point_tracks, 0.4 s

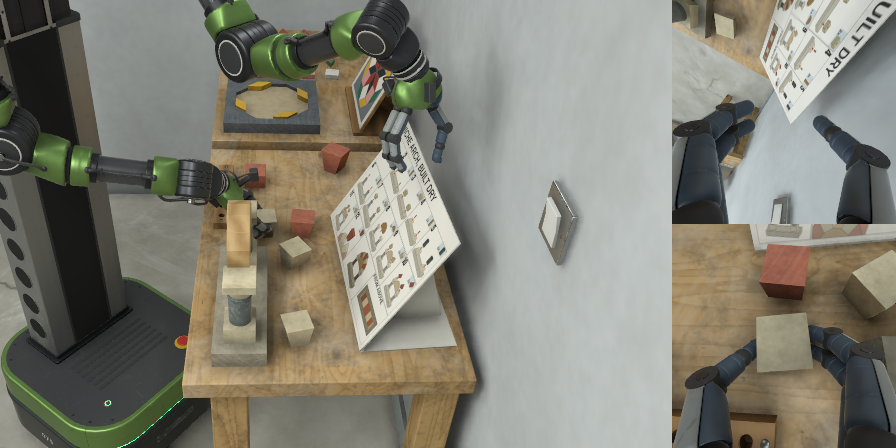R -167 -6 1577, 58 56 59, 17 62 -77, 45, tips 0 -31 145, 12 31 146, -12 31 146. L 140 -113 1200, 4 94 34, 87 -20 46, 65, tips 0 42 146, 12 -40 147, -12 -40 147. Base. Camera 1772, 7 -78 -62
0: (225.4, 188.8, 1.507)
1: (259.8, 211.6, 1.602)
2: (262.5, 229.2, 1.552)
3: (0.000, -0.031, 0.145)
4: (0.012, 0.031, 0.146)
5: (-0.012, 0.031, 0.146)
10: (416.5, 86.8, 1.159)
11: (436.3, 153.1, 1.219)
12: (396.2, 161.0, 1.181)
13: (0.000, 0.042, 0.146)
14: (0.012, -0.040, 0.147)
15: (-0.012, -0.040, 0.147)
base: (0.000, 0.000, 0.000)

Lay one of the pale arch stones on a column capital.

0: (230.1, 175.8, 1.479)
1: (261.9, 202.6, 1.572)
2: (264.4, 216.5, 1.535)
3: (0.000, -0.016, 0.141)
4: (0.012, 0.018, 0.143)
5: (-0.012, 0.018, 0.143)
10: (416.4, 86.8, 1.159)
11: (436.4, 153.1, 1.219)
12: (396.0, 161.0, 1.181)
14: (0.012, -0.041, 0.147)
15: (-0.012, -0.041, 0.147)
